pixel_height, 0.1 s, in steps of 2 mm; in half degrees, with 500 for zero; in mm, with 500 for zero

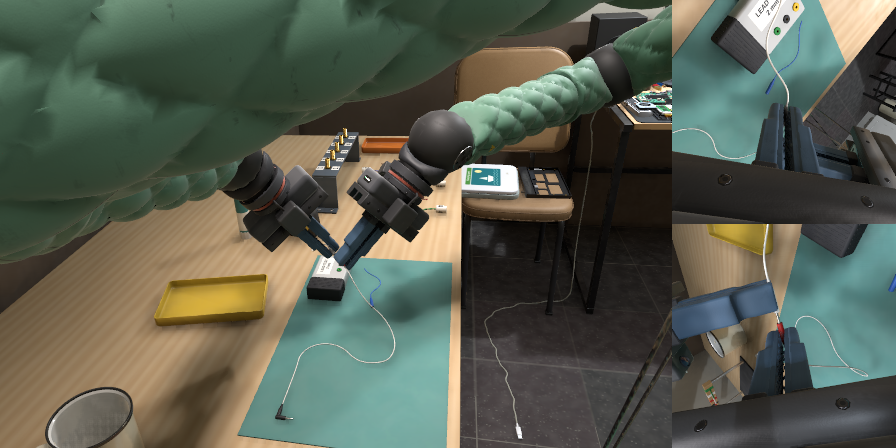R -11 400 648, -67 69 -26, 64 72 27, 4. L -39 399 681, 55 81 23, 75 -59 30, 4. Camera 1314, -3 47 88, 100 6 0

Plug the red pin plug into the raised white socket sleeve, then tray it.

R345256457500501500496 L326245457500500500496
